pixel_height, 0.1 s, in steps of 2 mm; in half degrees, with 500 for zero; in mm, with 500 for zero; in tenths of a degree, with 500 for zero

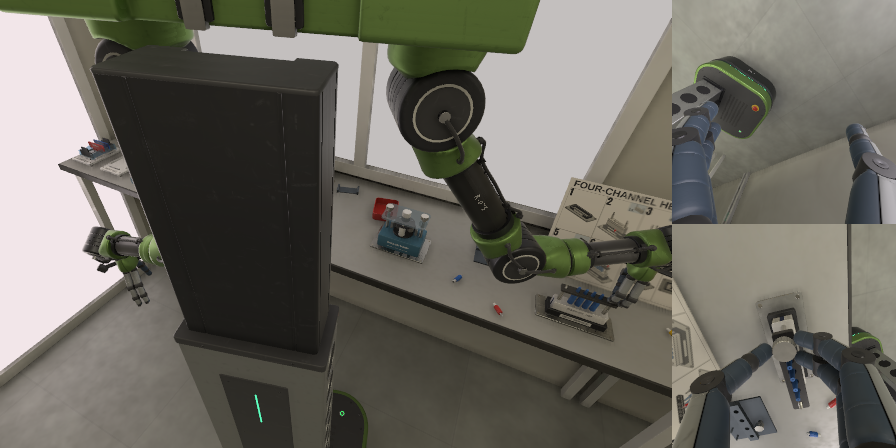R 751 689 597, -1 100 -1, -55 -1 -84, 22, tips 0 -21 146, 12 18 147, -12 18 147. L -589 898 774, 23 97 -8, -30 15 94, 126, tips 0 75 145, 12 -74 147, -12 -74 147. Base. Camera 1663, 2 63 78, 100 -4 0

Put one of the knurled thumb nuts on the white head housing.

R616294487501432500504t500498500i500502500m500502500 L144284382
